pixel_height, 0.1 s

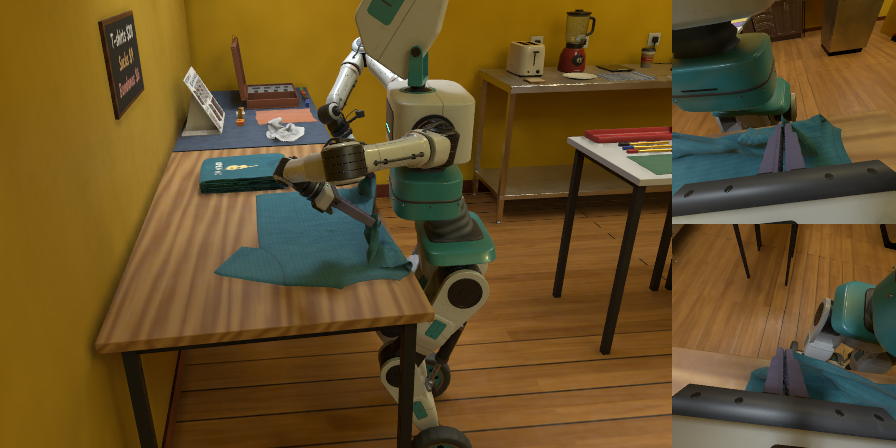R 109 654 1865, 53 84 7, 14 0 -99, 4. L 77 624 1405, 80 58 12, 14 0 -99, 5. Base. Camera 734, -1 41 91, 100 2 0

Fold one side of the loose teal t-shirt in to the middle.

R365173081500500497496 L365221106500500498501 B500500500
